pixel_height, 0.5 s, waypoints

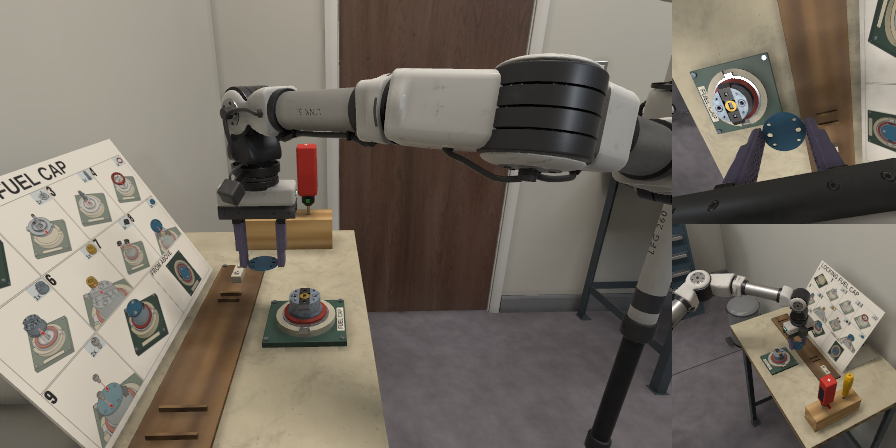R -117 283 572, 0 100 -1, -100 0 -2, 47. Camera 385, 0 37 93, 100 1 0

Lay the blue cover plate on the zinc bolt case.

R301273090500498499494
